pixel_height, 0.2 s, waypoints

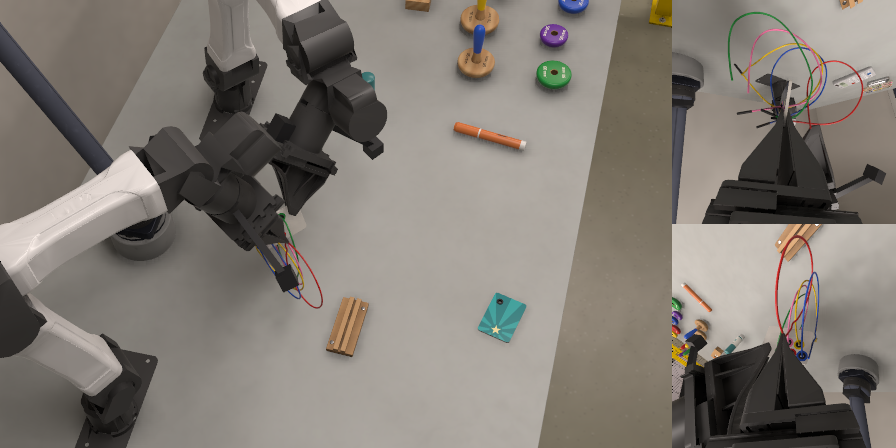R -113 1080 728, 26 89 37, -70 43 -57, 0. L -100 1098 792, -51 68 -53, 48 -29 -83, 2. Camera 1278, -3 82 57, 100 4 0

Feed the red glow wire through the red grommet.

R279234196500500500500 L294206181500500500498
